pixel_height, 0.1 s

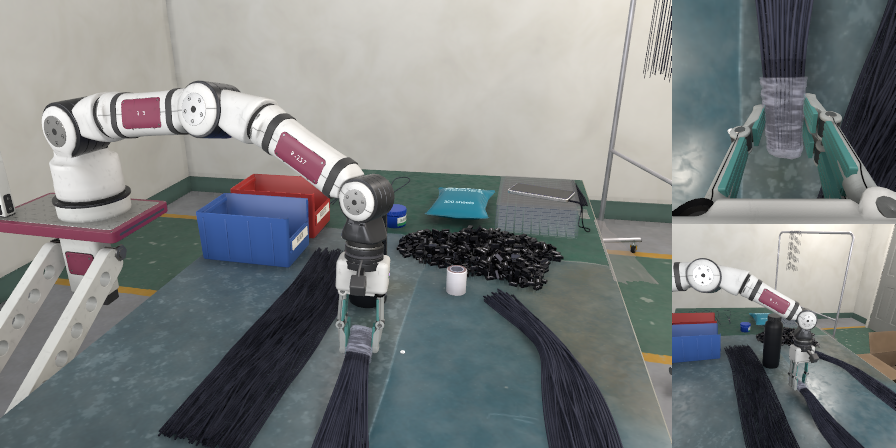R 23 531 816, -6 99 -10, -99 -5 16, 38. Camera 575, -1 36 93, 100 3 0

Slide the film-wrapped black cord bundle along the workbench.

R359336044500499500491
